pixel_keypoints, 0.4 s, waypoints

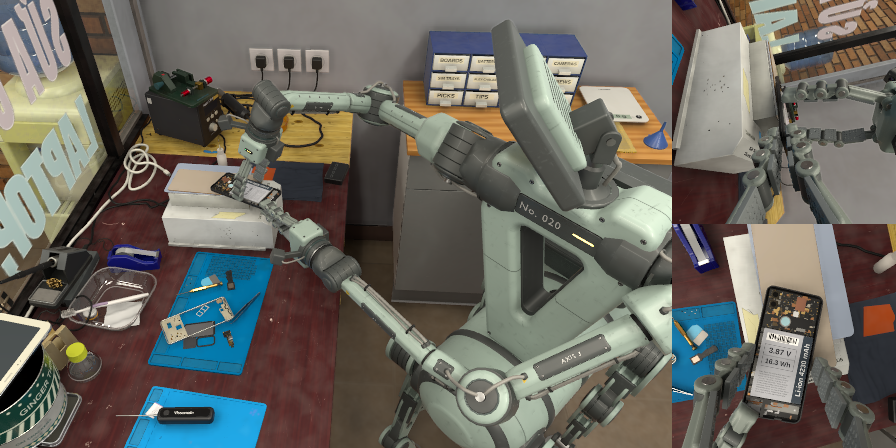R -193 -90 1197, -29 59 75, 47 -60 65, 68. L -146 -31 1167, -64 -52 57, 0 -74 -68, 6. Camera 910, 0 -73 -68

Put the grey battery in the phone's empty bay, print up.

R422382499401453501423423497 L465521500432472502433482498
